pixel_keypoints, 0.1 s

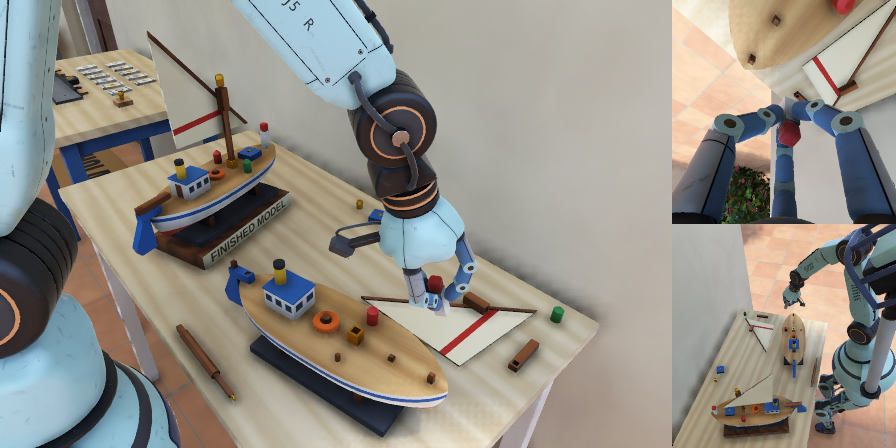R 126 88 579, 30 75 59, 45 -66 61, 12, tips 0 -9 147, 14 8 147, -13 9 147. Base. Camera 614, -1 -82 -57

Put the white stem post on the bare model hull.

R603543472596666478603649468t500504498i493497497m508496496
